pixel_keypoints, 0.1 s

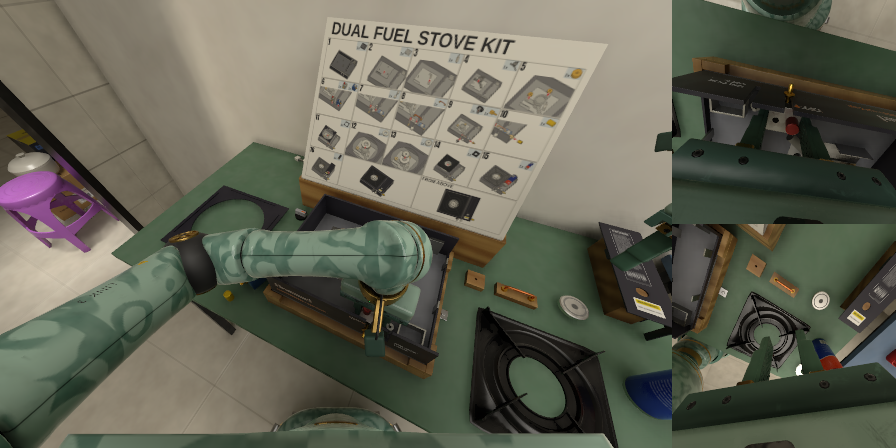R 425 46 337, 1 64 77, 94 -27 22, 32. L 67 167 444, 1 64 77, -90 -34 29, 39. Base. Head 0 50. Camera 545, 0 -64 -76

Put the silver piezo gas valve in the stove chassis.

R885454501 L543589499517619504554644495 B500500500
